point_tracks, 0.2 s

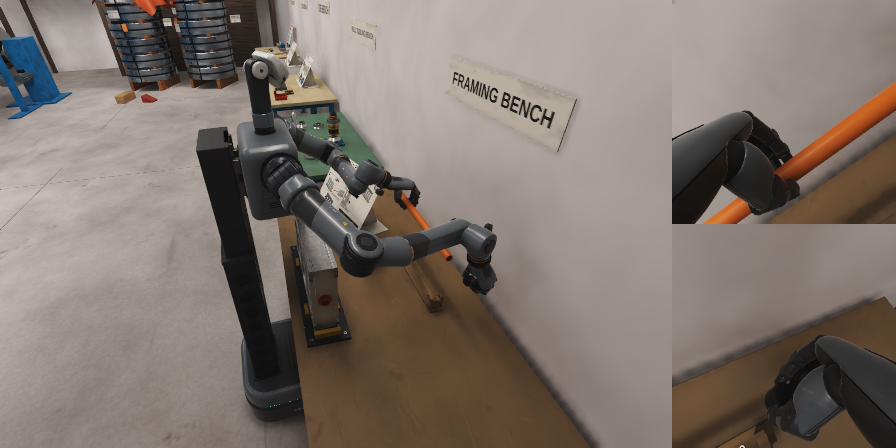R 438 182 1115, -21 36 91, 68 72 -13, 24, tips 18 26 123, 25 66 125, 6 66 124, -14 43 56. L 276 -74 1295, 34 73 59, -92 39 4, 18, tips 16 -28 123, 25 -62 125, 6 -63 124, -14 -62 121. Base. Camera 984, -3 -82 -57
0: (493.1, 270.2, 1.006)
1: (465.1, 274.0, 1.118)
2: (474.9, 284.1, 1.112)
3: (0.018, 0.026, 0.123)
4: (0.025, 0.066, 0.125)
5: (0.006, 0.066, 0.124)
6: (-0.014, 0.043, 0.056)
10: (401.1, 177.5, 1.225)
11: (403.7, 205.3, 1.296)
12: (413.0, 201.3, 1.295)
13: (0.016, -0.028, 0.123)
14: (0.025, -0.062, 0.125)
15: (0.006, -0.063, 0.124)
16: (-0.014, -0.062, 0.121)
base: (0.000, 0.000, 0.000)

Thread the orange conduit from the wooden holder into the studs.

0: (492.8, 277.4, 0.972)
1: (465.6, 276.6, 1.087)
2: (471.9, 283.5, 1.087)
3: (0.023, 0.066, 0.104)
4: (0.023, 0.044, 0.116)
5: (0.006, 0.046, 0.114)
10: (398.8, 162.9, 1.213)
11: (402.8, 191.1, 1.285)
12: (408.5, 188.7, 1.284)
13: (0.022, -0.068, 0.104)
14: (0.023, -0.037, 0.114)
15: (0.006, -0.050, 0.118)
16: (-0.013, -0.056, 0.119)
